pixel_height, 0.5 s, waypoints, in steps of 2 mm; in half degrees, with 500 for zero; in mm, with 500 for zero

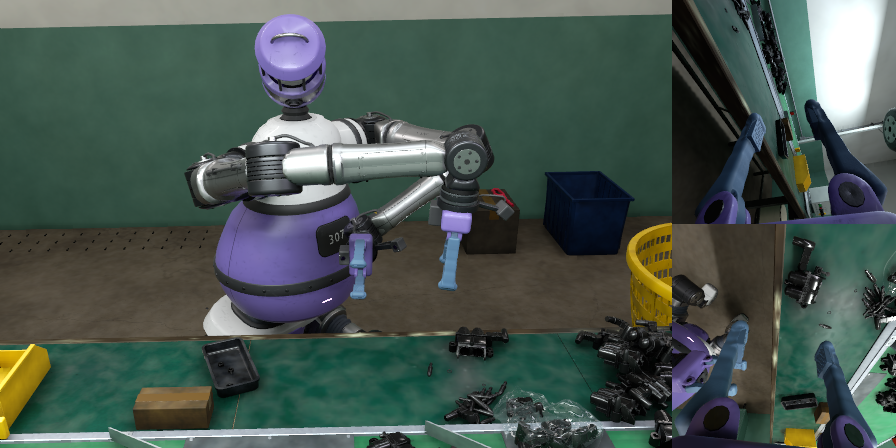R 188 511 987, -7 100 1, -17 0 -99, 84. L 33 581 1091, -8 -1 -100, 0 -100 1, 52. Camera 1405, -1 39 92, 100 2 0

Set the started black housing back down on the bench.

done
